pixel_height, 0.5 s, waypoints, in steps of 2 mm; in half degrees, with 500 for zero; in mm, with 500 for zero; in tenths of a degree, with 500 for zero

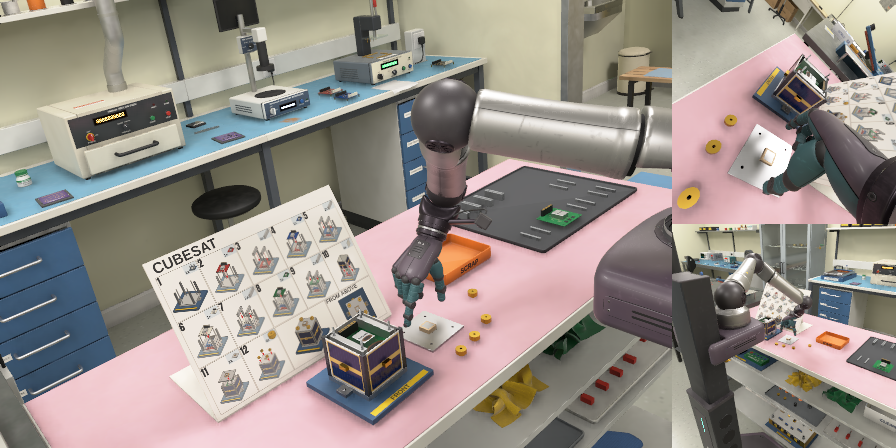R 80 667 1042, 0 100 0, -72 0 -70, 63, tips 15 -6 124, 15 101 125, 6 43 75, -10 40 66, -21 39 60. Base. Camera 1585, -6 41 91, 99 14 0

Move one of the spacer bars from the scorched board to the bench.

R407283496506500494465t501525482i501476482m500500500r500500500l500500500 B500500500
